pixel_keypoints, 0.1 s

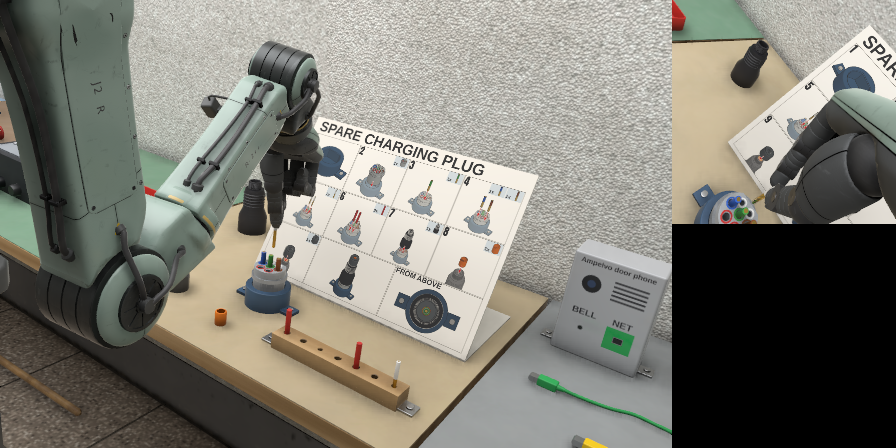R -90 -17 985, -12 93 35, 19 -32 93, 0, tips 19 45 149, 22 65 151, 8 54 77, -13 51 69. Camera 504, 12 -93 -36

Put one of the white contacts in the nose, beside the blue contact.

R447380508438493509442487509t501508498i502492497m500500500r500500500
